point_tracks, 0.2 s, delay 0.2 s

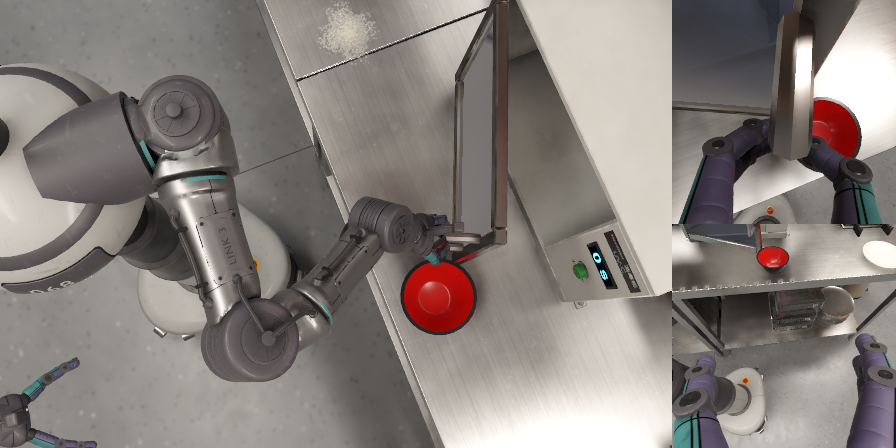R -305 215 788, 76 -5 65, 27 93 -24, 83, tips 0 -50 96, 8 49 97, -8 49 97. L 156 24 952, 59 14 80, -4 99 -14, 6, tips 0 10 95, 8 -5 95, -8 -9 96. Camera 2013, 0 -14 -99
0: (-36.4, 430.4, 0.711)
1: (69.8, 361.7, 0.801)
2: (85.3, 448.7, 0.776)
3: (0.000, -0.050, 0.096)
4: (0.008, 0.049, 0.097)
5: (-0.008, 0.049, 0.097)
10: (401.2, 229.0, 0.857)
11: (443.7, 248.8, 0.951)
12: (444.1, 230.8, 0.954)
13: (0.000, 0.010, 0.095)
14: (0.008, -0.005, 0.095)
15: (-0.008, -0.009, 0.096)

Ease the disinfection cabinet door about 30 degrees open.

0: (-36.6, 429.9, 0.711)
1: (69.6, 361.3, 0.801)
2: (85.1, 448.3, 0.776)
10: (401.2, 228.0, 0.857)
11: (443.7, 248.7, 0.950)
12: (444.0, 229.0, 0.954)
13: (0.000, 0.011, 0.095)
14: (0.008, -0.006, 0.095)
15: (-0.008, -0.010, 0.096)
